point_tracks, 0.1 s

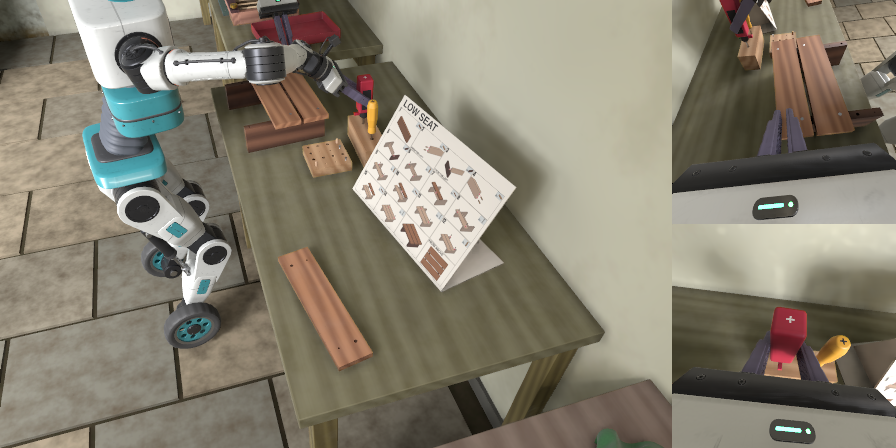R 92 -369 1585, 74 33 59, 25 68 -69, 42. L -157 -585 1782, 26 97 3, -93 26 -27, 9. Base. Camera 998, 0 -71 -70
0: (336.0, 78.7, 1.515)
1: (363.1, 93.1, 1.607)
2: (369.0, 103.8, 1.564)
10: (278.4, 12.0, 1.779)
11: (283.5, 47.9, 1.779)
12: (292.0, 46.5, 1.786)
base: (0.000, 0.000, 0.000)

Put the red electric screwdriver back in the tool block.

0: (335.9, 78.7, 1.515)
1: (361.9, 91.2, 1.614)
2: (370.1, 105.8, 1.556)
10: (278.4, 12.0, 1.779)
11: (283.5, 48.0, 1.779)
12: (292.0, 46.5, 1.787)
